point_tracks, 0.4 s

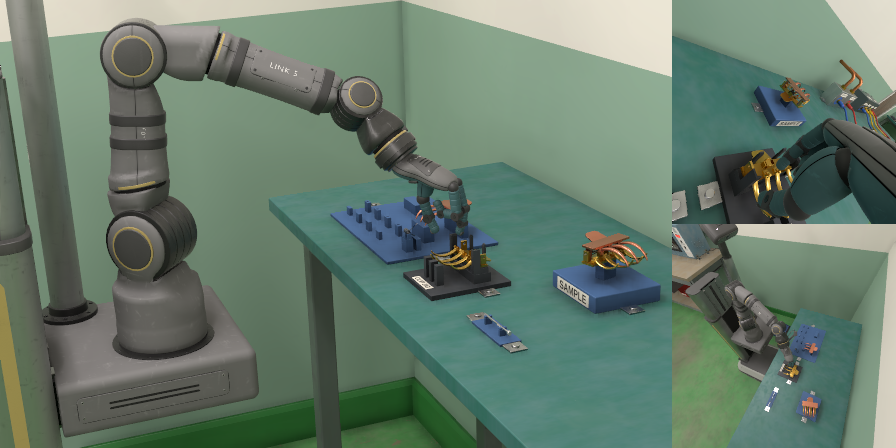R 157 3 1591, 20 91 36, 81 6 -59, 16, tips 12 19 105, 13 59 106, 5 36 62. Base. Camera 1399, -5 -95 -32
0: (431.9, 146.3, 1.548)
1: (434.9, 224.7, 1.602)
2: (456.8, 226.2, 1.581)
3: (0.012, 0.019, 0.105)
4: (0.013, 0.059, 0.106)
5: (0.005, 0.036, 0.062)
base: (0.000, 0.000, 0.000)

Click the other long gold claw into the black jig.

0: (436.4, 147.2, 1.553)
1: (433.5, 228.5, 1.598)
2: (458.4, 227.4, 1.587)
5: (0.005, 0.037, 0.062)
